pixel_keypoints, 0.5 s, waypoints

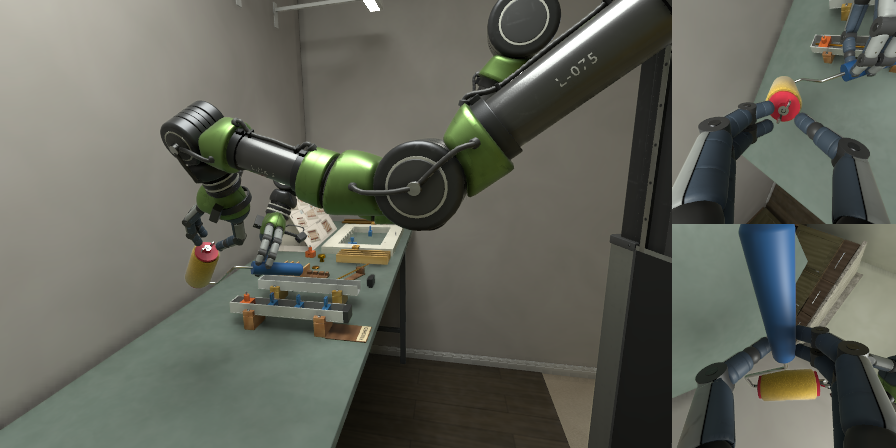R -165 92 872, -10 72 -69, 42 -60 -68, 22, tips 0 -21 145, 12 18 146, -12 17 146. L -238 30 748, -41 60 68, 89 43 16, 22, tips 0 20 146, 12 -19 147, -12 -19 146. Base. Camera 507, -4 -97 -23

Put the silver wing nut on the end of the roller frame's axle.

R450528483424584470428576481t500531485i500474487m500474487 L389459500384511518366531481t500500500i500499500m500501500 B500500500
